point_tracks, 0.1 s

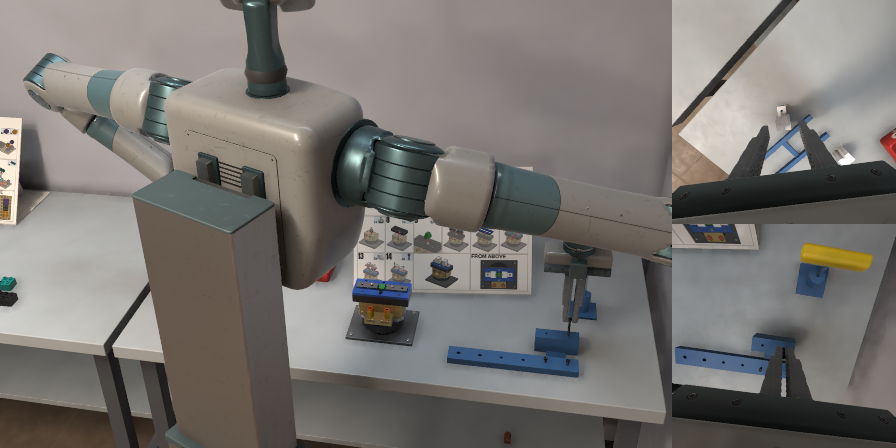R 492 191 1717, 4 85 52, 98 7 -21, 7. L -328 129 1940, 5 85 52, 74 -38 56, 52. Base. Camera 2019, -4 -85 -52
0: (575.7, 266.7, 1.655)
1: (562.9, 313.3, 1.720)
2: (576.1, 314.6, 1.714)
10: (189.9, 234.7, 1.878)
11: (209.4, 271.3, 1.960)
12: (184.1, 283.8, 1.920)
base: (0.000, 0.000, 0.000)

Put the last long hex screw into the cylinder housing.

0: (575.7, 264.4, 1.652)
1: (564.6, 311.4, 1.716)
2: (574.5, 312.3, 1.712)
10: (189.9, 234.6, 1.878)
11: (209.4, 271.3, 1.960)
12: (184.1, 283.8, 1.920)
